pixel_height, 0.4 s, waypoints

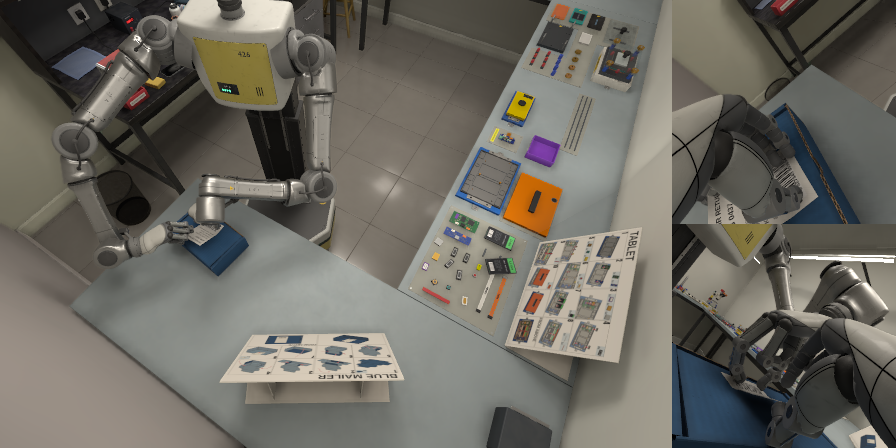R -492 990 509, 65 71 28, 65 -71 28, 8, tips 17 33 122, 18 67 124, 7 47 77, -11 43 70. L -432 1006 563, 0 100 0, 79 -1 -61, 30, tips 15 -29 133, 26 -76 135, 6 -75 134, -11 -44 70. Base. Camera 1092, 0 87 49, 100 0 0

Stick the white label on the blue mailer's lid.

R189234100500500500503t499497501i501500499m500500502r500500501 L213223077499500498505t499503501i500499501m500498501r500500500 B500500500
